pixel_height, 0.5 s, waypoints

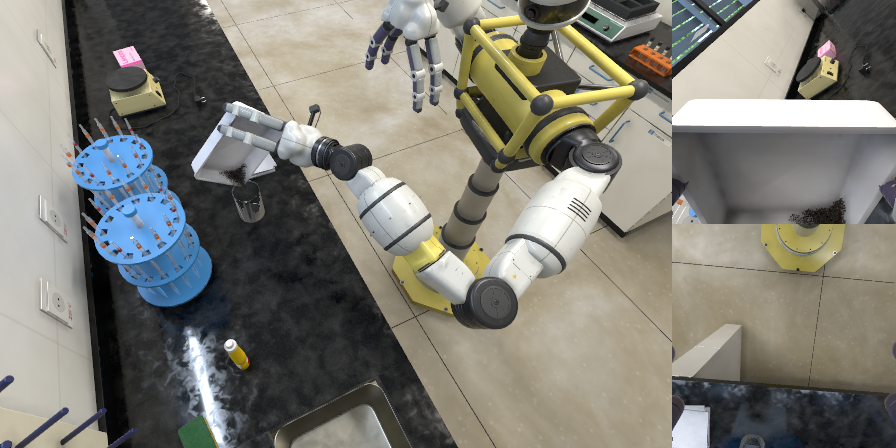R 191 632 962, 0 100 0, 51 0 -86, 202, tips 29 -117 235, 29 116 235, -29 116 235, -29 -116 235. L -232 734 860, -82 17 55, 48 73 48, 200, tips 29 113 235, 29 -112 235, -29 -109 235, -29 109 235. Camera 1079, 0 82 58, 100 -1 0

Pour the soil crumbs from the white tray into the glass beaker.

R400079446500500500500 L259137338515502508486t500479506i500525507m500539507r500465507
